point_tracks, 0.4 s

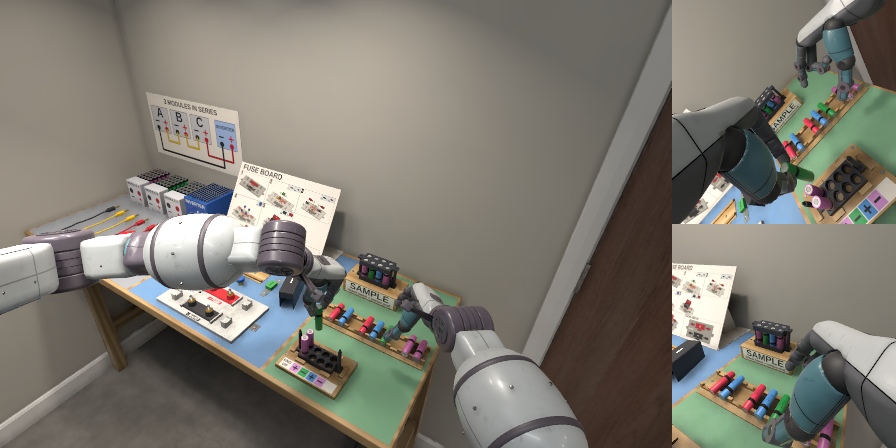R 145 227 897, -48 55 69, 35 -60 72, 56, tips 21 6 154, 22 110 155, 9 54 93. L -38 187 853, -17 78 60, -68 35 -64, 4, tips 22 -39 153, 24 -71 155, 9 -55 79. Base. Camera 1622, 4 -86 -50
0: (426.5, 296.2, 0.815)
1: (390.7, 329.1, 0.870)
2: (398.0, 304.6, 0.925)
3: (0.021, 0.006, 0.154)
4: (0.022, 0.110, 0.155)
5: (0.009, 0.054, 0.093)
10: (326.5, 267.3, 0.780)
11: (314.7, 306.6, 0.845)
12: (322.2, 301.4, 0.861)
13: (0.022, -0.039, 0.153)
14: (0.024, -0.071, 0.155)
15: (0.009, -0.055, 0.079)
base: (0.000, 0.000, 0.000)

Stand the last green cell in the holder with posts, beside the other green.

0: (431.8, 299.4, 0.848)
1: (397.6, 333.6, 0.896)
2: (408.4, 314.3, 0.954)
3: (0.022, 0.006, 0.154)
5: (0.009, 0.055, 0.093)
10: (327.6, 276.6, 0.774)
11: (314.6, 311.5, 0.847)
12: (320.7, 306.9, 0.859)
13: (0.024, -0.051, 0.150)
14: (0.026, -0.058, 0.151)
